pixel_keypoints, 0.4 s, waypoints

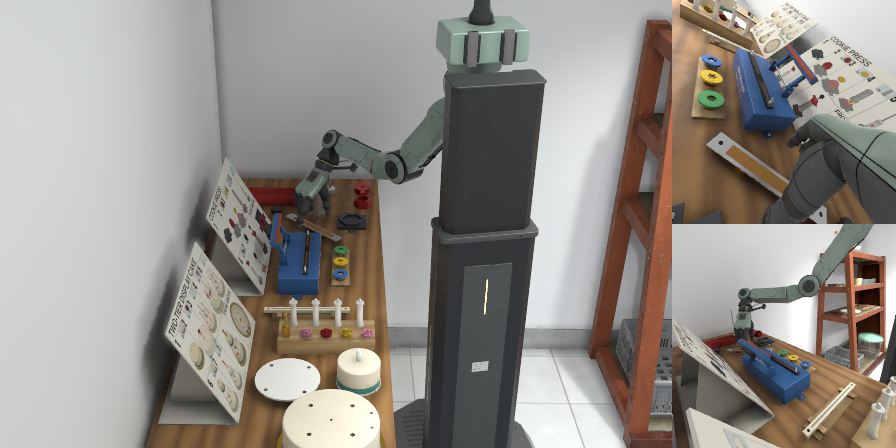R -76 -21 2833, 0 88 48, -70 34 -63, 82, tips 20 -13 147, 20 125 148, 8 52 90, -13 49 80. Base. Camera 1388, 0 -88 -48

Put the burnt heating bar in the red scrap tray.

R476440495485482494467494498t500512501i500486501m500500500r500500500 B500500500
